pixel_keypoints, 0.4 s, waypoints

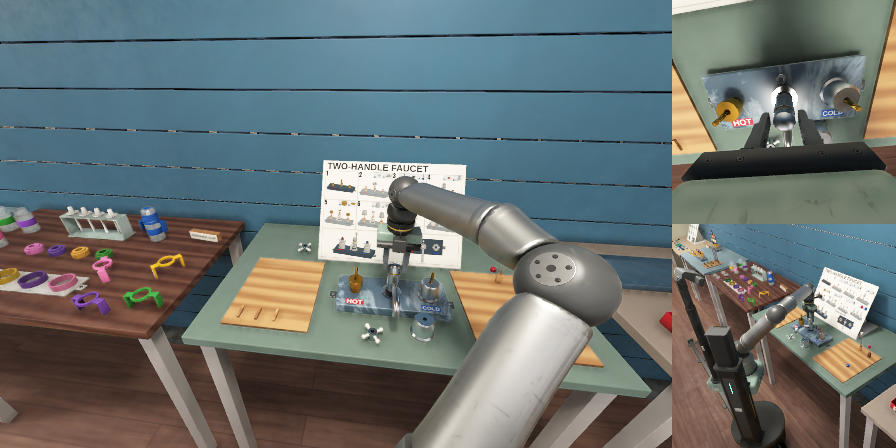R 164 119 742, 0 87 49, 99 8 -14, 40. Base. Camera 595, 0 -87 -49

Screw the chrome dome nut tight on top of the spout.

R562507499550568472564555528 B500500500
